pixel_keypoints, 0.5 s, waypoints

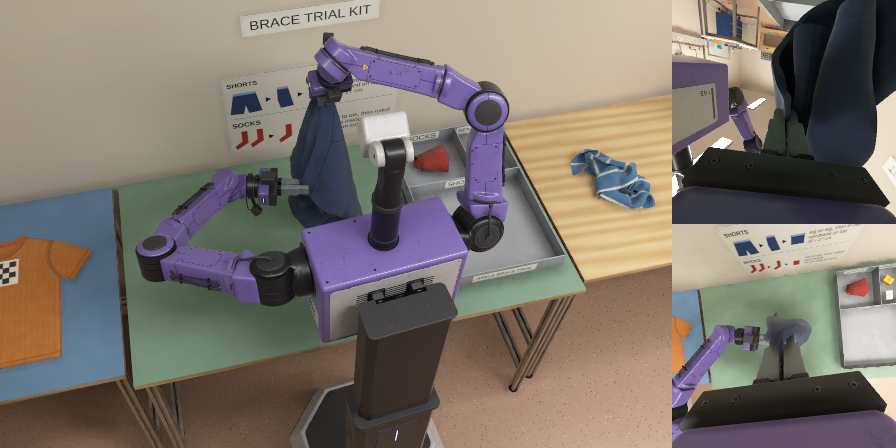R -28 -301 1682, -14 22 97, 95 -23 19, 8. L -86 -99 1904, 100 2 4, -1 -80 60, 7. Base. Camera 1770, 1 -60 -80

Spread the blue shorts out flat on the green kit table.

R495276502481309502495306503 L424443492469440492469449494 B500500500
